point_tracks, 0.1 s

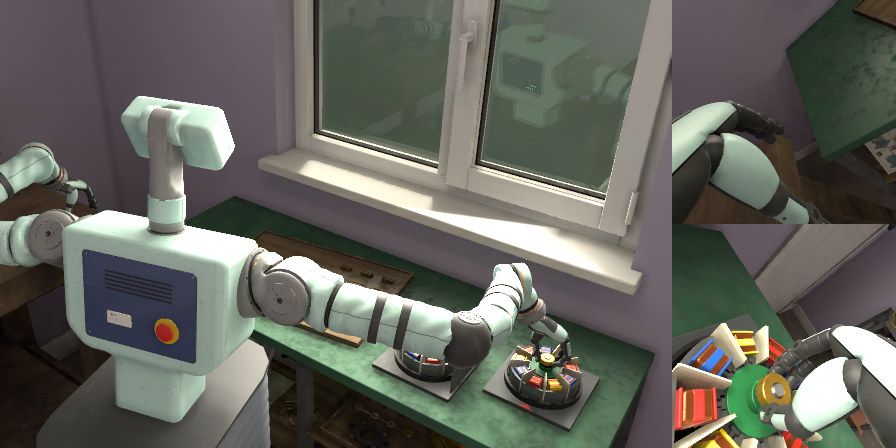R 445 284 1437, -2 87 49, 94 19 -29, 20, tips 10 23 104, 21 56 105, 4 55 105. L -633 -26 1696, -2 87 49, -34 45 -82, 81, tips 13 10 103, 18 -89 104, 3 -90 105. Base. Camera 1782, 1 -87 -49
0: (556.5, 311.8, 1.379)
1: (536.5, 355.6, 1.443)
2: (556.0, 360.3, 1.431)
3: (0.010, 0.023, 0.104)
4: (0.021, 0.056, 0.105)
5: (0.004, 0.055, 0.105)
10: (71.7, 168.3, 1.638)
11: (66.5, 221.5, 1.654)
12: (92.8, 203.7, 1.737)
13: (0.013, 0.010, 0.103)
14: (0.018, -0.089, 0.104)
15: (0.003, -0.090, 0.105)
base: (0.000, 0.000, 0.000)

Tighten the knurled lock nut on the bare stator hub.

0: (556.2, 311.3, 1.379)
1: (541.1, 354.5, 1.446)
2: (551.7, 360.4, 1.430)
3: (0.016, 0.050, 0.093)
4: (0.017, 0.039, 0.099)
5: (0.004, 0.042, 0.099)
10: (71.7, 168.2, 1.638)
11: (66.5, 221.5, 1.655)
12: (92.9, 203.7, 1.738)
base: (0.000, 0.000, 0.001)
